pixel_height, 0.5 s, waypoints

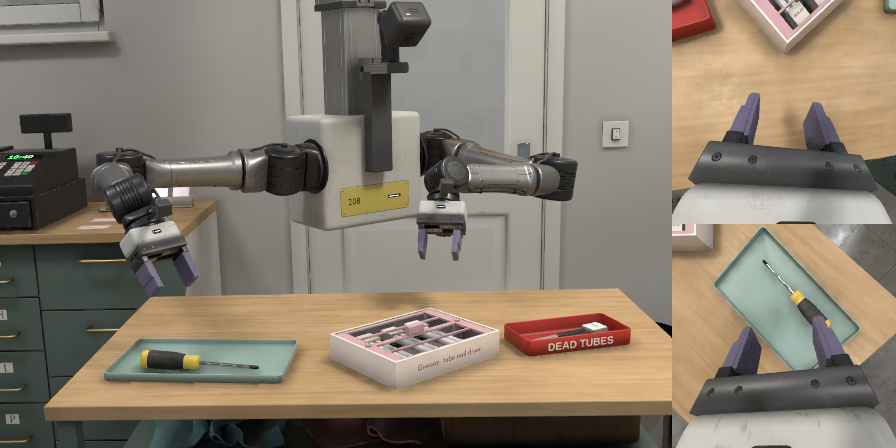R -296 356 1332, 47 78 -41, -67 1 -75, 65. L 194 370 1555, -18 76 -62, -96 0 28, 56. Base. Camera 496, -1 19 98, 100 3 0

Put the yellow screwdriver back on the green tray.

R178265160503531503504 L438250126 B500500500
